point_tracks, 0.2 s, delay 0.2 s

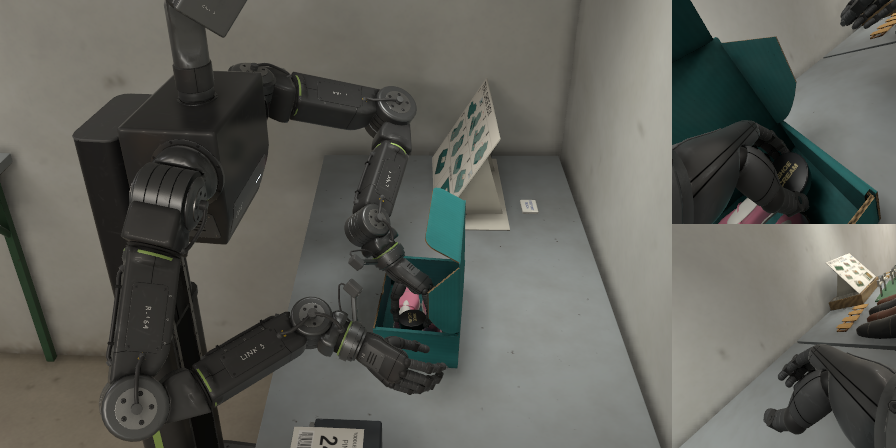R 152 215 1178, 87 12 48, 37 48 -79, 38, tips 13 14 104, 18 65 106, 3 65 106, -10 65 102, -23 67 92. L 150 183 1419, 4 95 32, -91 -10 40, 48, tips 12 -5 105, 18 -65 105, 3 -66 106, -11 -60 102, -23 -75 92. Base. Camera 990, -5 -85 -53
0: (366.3, 355.1, 1.120)
1: (421.6, 346.7, 1.201)
2: (438.8, 369.4, 1.155)
3: (0.013, 0.014, 0.104)
4: (0.018, 0.065, 0.106)
5: (0.003, 0.065, 0.106)
6: (-0.010, 0.065, 0.102)
7: (-0.023, 0.067, 0.092)
10: (412.5, 260.0, 1.382)
11: (396.4, 315.6, 1.433)
12: (429.9, 320.8, 1.406)
13: (0.012, -0.005, 0.105)
14: (0.018, -0.065, 0.105)
15: (0.003, -0.066, 0.106)
16: (-0.011, -0.060, 0.102)
17: (-0.023, -0.075, 0.092)
base: (0.000, 0.000, 0.000)

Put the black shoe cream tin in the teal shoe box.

0: (366.5, 354.7, 1.120)
1: (421.7, 346.4, 1.201)
2: (439.0, 369.0, 1.155)
6: (-0.010, 0.066, 0.103)
10: (423.0, 284.1, 1.409)
11: (404.6, 337.0, 1.458)
12: (430.4, 343.2, 1.439)
13: (0.012, -0.021, 0.104)
14: (0.017, -0.058, 0.104)
15: (0.003, -0.059, 0.104)
16: (-0.010, -0.059, 0.102)
